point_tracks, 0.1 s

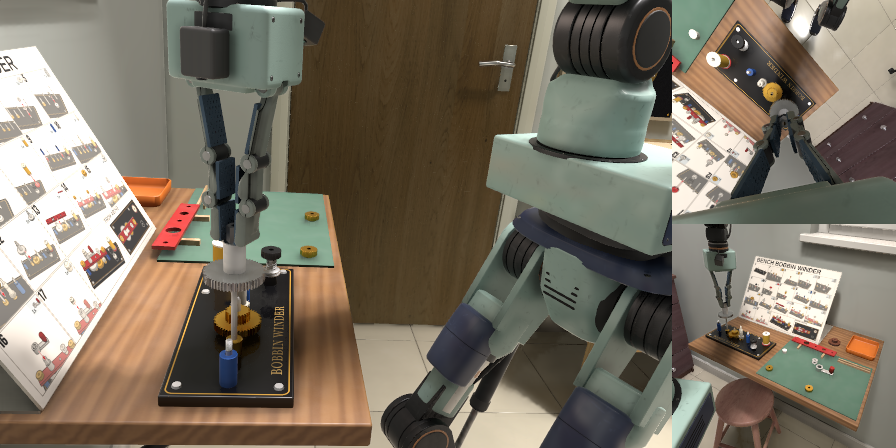R -92 -5 507, -7 93 35, 90 21 -39, 13. Base. Camera 1137, 7 -93 -35
0: (235.0, 82.9, 0.464)
1: (219.4, 214.3, 0.513)
2: (249.2, 221.8, 0.500)
base: (0.000, 0.000, 0.000)

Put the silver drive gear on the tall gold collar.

0: (235.0, 84.7, 0.465)
1: (221.1, 216.2, 0.513)
2: (247.4, 222.9, 0.502)
